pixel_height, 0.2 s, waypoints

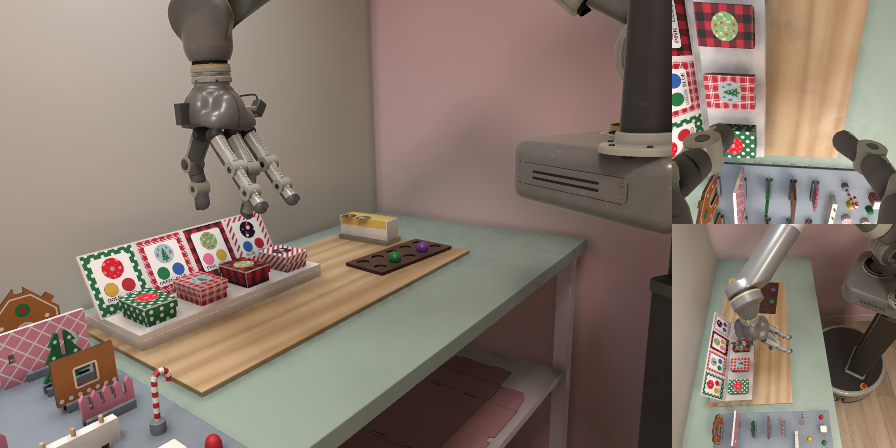R -185 155 828, -1 100 0, 75 0 -66, 89, tips 0 -57 176, 30 123 159, 0 55 178, -30 123 159. Base. Camera 371, -1 24 97, 100 5 0

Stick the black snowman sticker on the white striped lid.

done
